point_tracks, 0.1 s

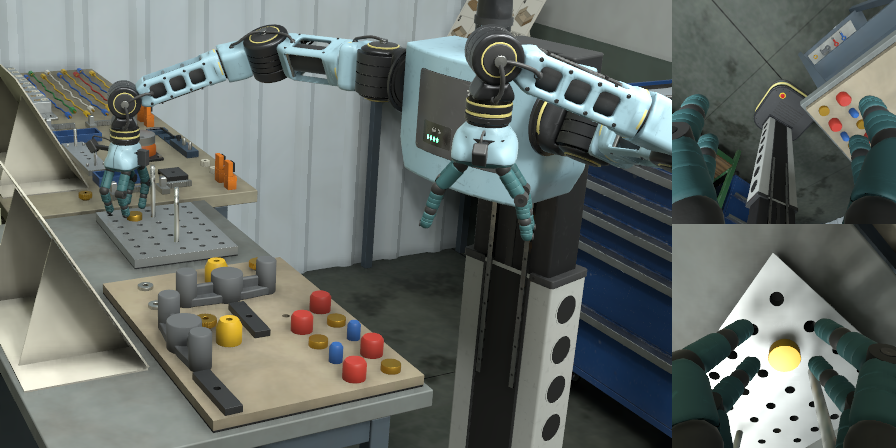R -432 -41 2306, -5 94 35, 39 -30 87, 46, tips 19 -31 131, 19 31 131, -19 29 134, -19 -29 133. L 187 -5 1475, -5 94 35, -97 -12 20, 112, tips 19 66 131, 19 -66 131, -19 -66 131, -19 66 131. Base. Camera 831, 5 -94 -35
0: (124.2, 147.0, 2.264)
1: (116.2, 207.7, 2.277)
2: (134.1, 198.4, 2.334)
3: (0.019, -0.031, 0.131)
4: (0.019, 0.031, 0.131)
5: (-0.019, 0.029, 0.134)
6: (-0.019, -0.029, 0.133)
10: (485.6, 131.1, 1.434)
11: (427.6, 213.0, 1.488)
12: (527.3, 225.2, 1.462)
13: (0.019, 0.066, 0.131)
14: (0.019, -0.066, 0.131)
15: (-0.019, -0.066, 0.131)
16: (-0.019, 0.066, 0.131)
base: (0.000, 0.000, 0.000)

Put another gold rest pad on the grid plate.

0: (123.6, 123.6, 2.247)
1: (116.6, 184.4, 2.263)
2: (132.9, 176.6, 2.314)
3: (0.019, -0.027, 0.131)
4: (0.019, 0.028, 0.131)
5: (-0.019, 0.029, 0.132)
6: (-0.019, -0.029, 0.131)
10: (485.6, 131.0, 1.434)
11: (427.5, 212.9, 1.488)
12: (527.3, 225.2, 1.462)
